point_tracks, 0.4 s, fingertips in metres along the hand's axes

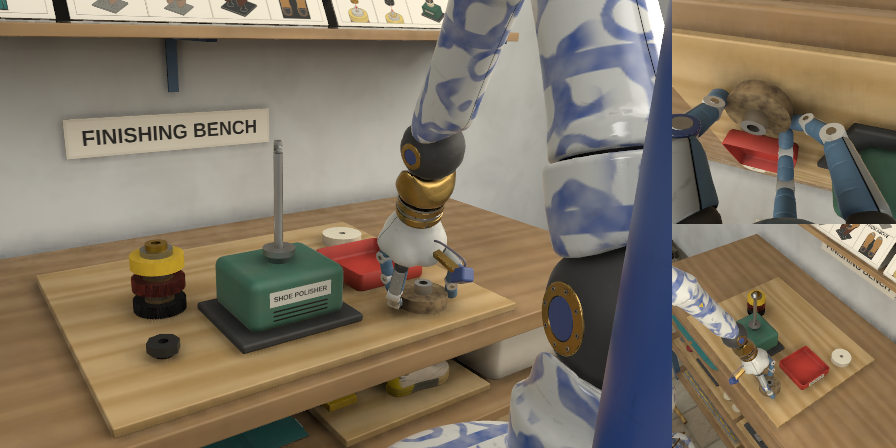R 93 98 889, -8 74 67, -99 2 -14, 49, tips 0 -74 146, 10 7 147, -8 8 147. Base. Camera 393, 2 -95 -30
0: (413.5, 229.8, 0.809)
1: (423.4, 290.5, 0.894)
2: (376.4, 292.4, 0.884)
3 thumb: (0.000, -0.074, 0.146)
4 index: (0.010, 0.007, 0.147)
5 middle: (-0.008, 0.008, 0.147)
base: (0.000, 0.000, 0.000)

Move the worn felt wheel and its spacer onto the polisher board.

0: (412.9, 233.3, 0.810)
1: (417.9, 293.7, 0.894)
2: (381.1, 295.3, 0.886)
3 thumb: (0.000, -0.067, 0.147)
4 index: (0.008, 0.003, 0.146)
5 middle: (-0.009, 0.003, 0.146)
